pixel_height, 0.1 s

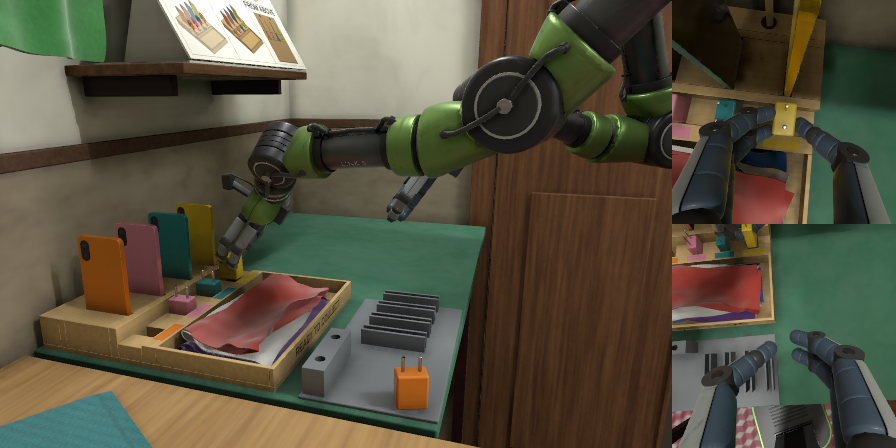R 101 194 844, -52 84 17, 31 0 95, 14, tips 0 -16 145, 12 15 146, -12 15 147. L -180 279 869, -52 84 15, 29 1 96, 19, tips 0 18 145, 12 -17 146, -12 -18 146. Base. Camera 350, 0 25 97, 100 1 0

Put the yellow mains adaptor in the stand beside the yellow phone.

R396210157500500500501t500500500i500500500m500500500 L234259064500500500485t500488496i500512496m500511496 B500500500
